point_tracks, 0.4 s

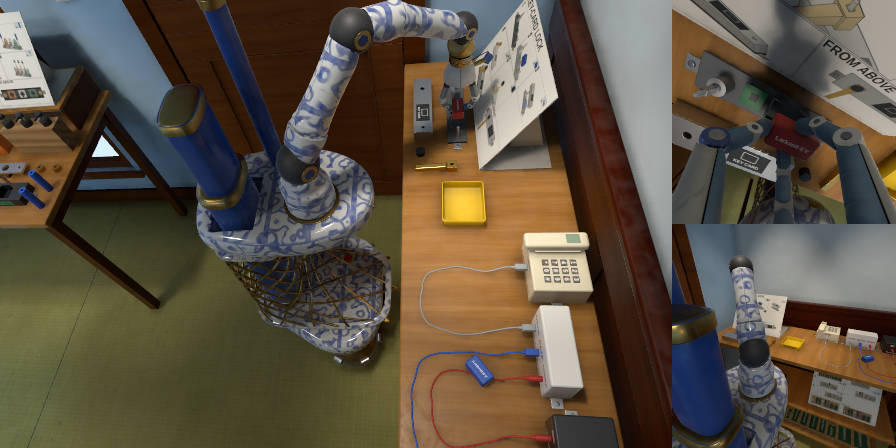R 355 -354 1367, 17 52 83, -9 85 -52, 33, tips 0 -25 146, 21 12 146, -22 12 147. Base. Camera 1097, -16 -52 -84
0: (458.9, 68.8, 1.267)
1: (456.3, 95.2, 1.381)
2: (457.2, 108.3, 1.354)
3: (0.000, -0.025, 0.146)
4: (0.021, 0.012, 0.146)
5: (-0.022, 0.012, 0.147)
base: (0.000, 0.000, 0.000)

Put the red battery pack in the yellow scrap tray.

0: (460.7, 78.6, 1.205)
1: (458.1, 107.5, 1.314)
2: (458.6, 117.3, 1.295)
3: (0.000, -0.015, 0.142)
4: (0.006, 0.005, 0.139)
5: (-0.007, 0.005, 0.139)
